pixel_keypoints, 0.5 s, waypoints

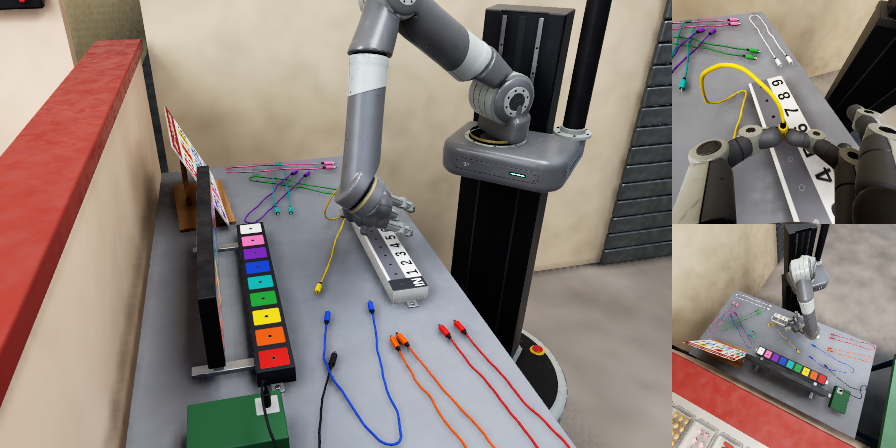R 91 -18 1380, 16 17 97, 98 9 -18, 4, tips 0 -15 159, 30 91 177, 0 12 161, -30 91 177. Base. Camera 1535, -1 -88 -48

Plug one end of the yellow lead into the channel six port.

R536487511532494511538495513t500510493i500503499m500485491r500503500 B500500500
